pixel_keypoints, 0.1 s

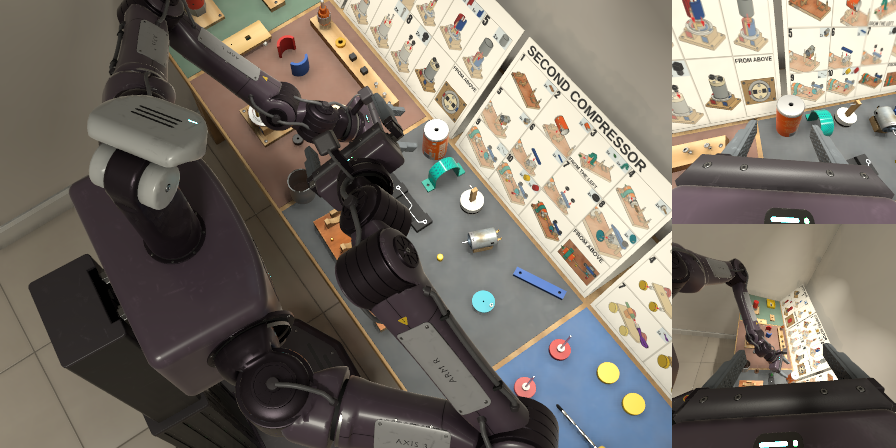R 13 -130 1089, -16 -60 78, 77 -57 -28, 110. L 138 -193 1609, 84 0 54, 26 88 -39, 76. Base. Camera 1516, -7 -39 -92

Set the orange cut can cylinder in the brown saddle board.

R524430500473400500545315500 L529355497583390498570331498 B500500500
